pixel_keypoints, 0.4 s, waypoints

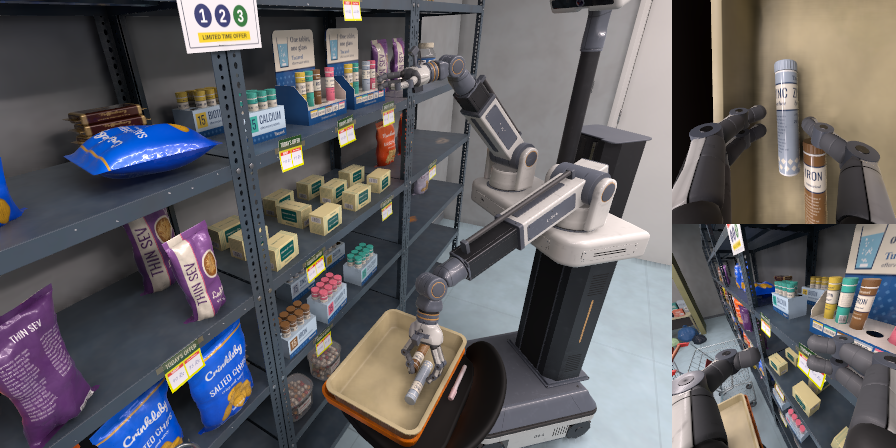R 138 -401 1112, -89 36 -29, -42 -39 82, 45, tips 0 -32 130, 12 31 131, -12 31 131. L 235 409 1053, -8 99 12, -79 -14 60, 39, tips 0 29 145, 12 -27 147, -12 -27 147. Camera 1657, -4 -89 -45

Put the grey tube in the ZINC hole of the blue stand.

R580278501553295497539292504t500500500i500500500m500500500 L584660505571717504594728503t500500501i500500500m500500500
